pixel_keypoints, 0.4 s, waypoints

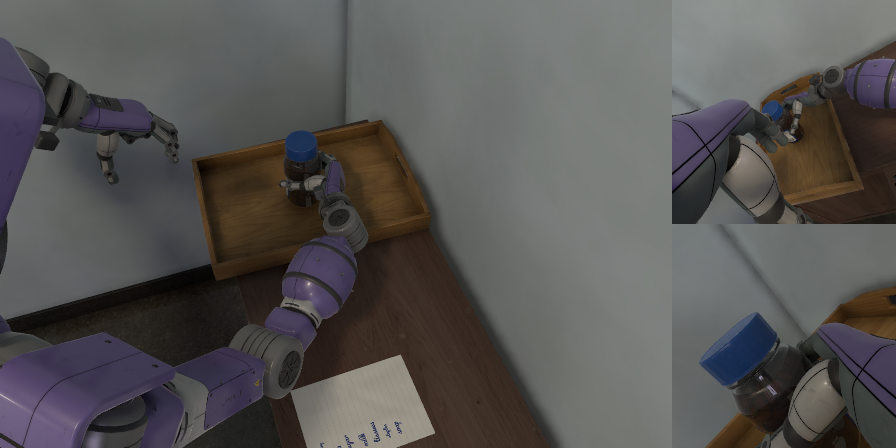R -76 -116 1151, -77 -25 58, 57 -66 48, 88, tips 15 -4 124, 21 102 125, 3 97 126, -13 98 122. L -303 -93 847, -2 60 80, -84 42 -33, 79, tips 15 0 125, 24 -93 125, 6 -94 125, -10 -41 66. Camera 933, 0 -61 -79

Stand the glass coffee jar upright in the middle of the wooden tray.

R513437493452446492484395495t500493499i500505498m501508499r500507500 L284322500t500500500i500500500m500500500r500500500
